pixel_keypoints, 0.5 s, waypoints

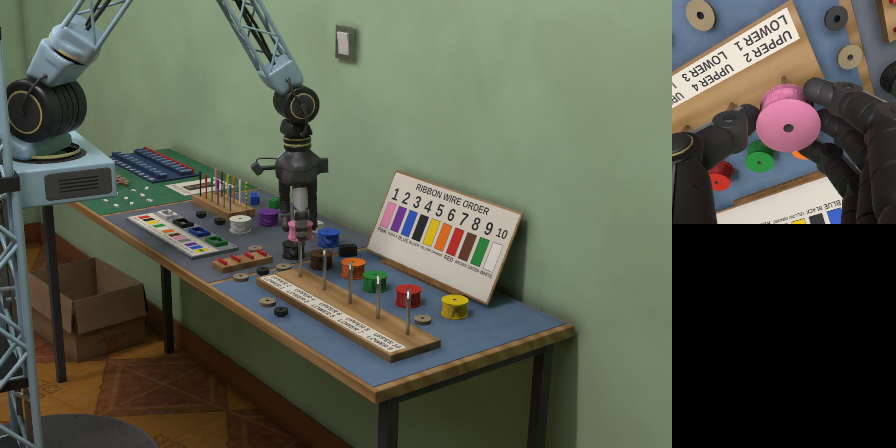R -79 3 2201, 2 94 33, -9 -33 94, 48, tips 0 -33 176, 30 25 176, 0 38 179, -30 24 176. Base. Camera 821, 1 -95 -31

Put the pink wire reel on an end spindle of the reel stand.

R462426500464509504463498497t500510498i500500499m500482496r500500500
